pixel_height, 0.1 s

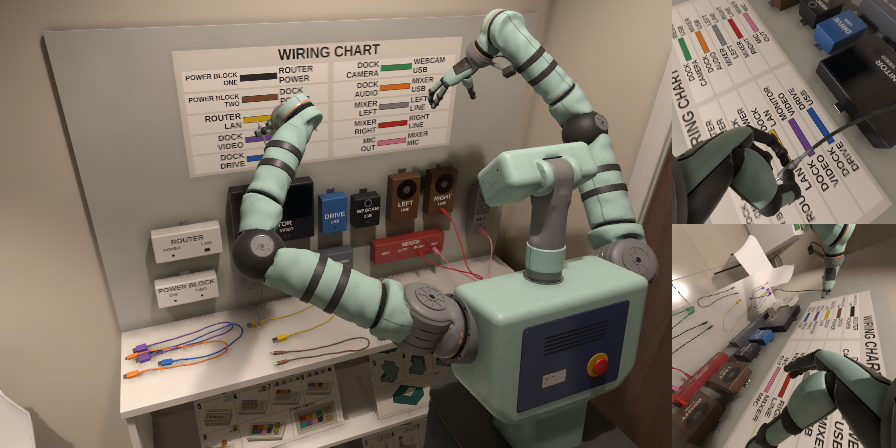R 291 316 1214, 12 85 52, -98 19 -7, 81, tips 13 -10 103, 18 89 104, 3 90 105. L -173 359 1092, -84 37 39, -42 0 -91, 0, tips 16 -30 90, 19 -46 91, 6 -38 53. Base. Camera 921, 0 48 88, 100 -1 0

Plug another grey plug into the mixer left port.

R452099606t500500500i500500500 L258130562t502493497i499507495m500500500 B500500500
